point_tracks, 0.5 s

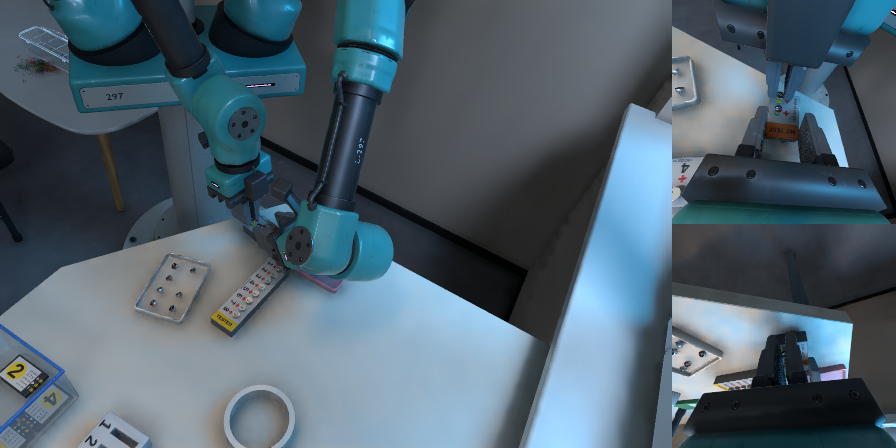R -152 -21 850, -1 73 68, 64 -52 57, 8. L -104 11 839, -71 -14 69, 65 -51 56, 39. Camera 684, 13 -65 -75
0: (235.5, 151.4, 0.769)
1: (238.3, 214.9, 0.842)
2: (250.7, 206.5, 0.858)
10: (321.9, 241.8, 0.755)
11: (284.8, 220.5, 0.855)
12: (259.1, 239.0, 0.822)

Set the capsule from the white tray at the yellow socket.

0: (235.8, 152.0, 0.768)
1: (234.9, 217.4, 0.838)
2: (254.1, 204.5, 0.862)
10: (321.9, 241.8, 0.755)
11: (283.8, 221.2, 0.854)
12: (260.2, 238.3, 0.824)
